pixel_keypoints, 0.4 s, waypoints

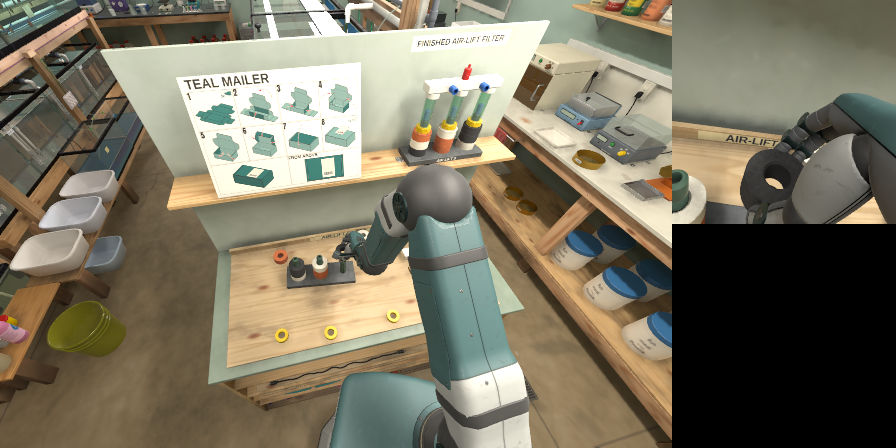R 27 93 916, -40 45 80, 21 -80 56, 48, tips 16 15 125, 22 78 125, 4 78 125. Base. Head 14 49. Camera 1808, 0 -65 -76

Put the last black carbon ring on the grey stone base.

R522535559505563558508545548t503535490i499476494m501487497 B500500500
